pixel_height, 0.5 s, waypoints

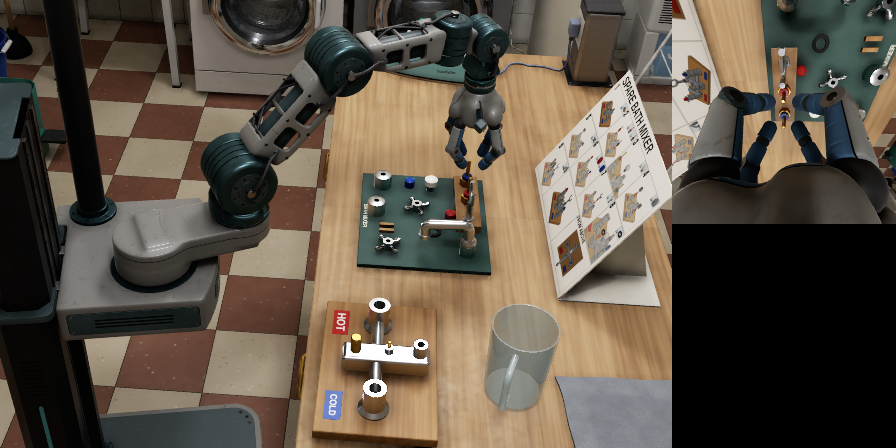R 307 1072 1541, 4 100 1, -65 2 76, 38, tips 0 -29 157, 28 0 157, 0 28 158, -28 0 158. Base. Camera 1221, 2 63 77, 100 -3 0

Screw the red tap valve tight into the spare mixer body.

R473157139498499505501t500500500i500500500m500500500r500500500 B500500500
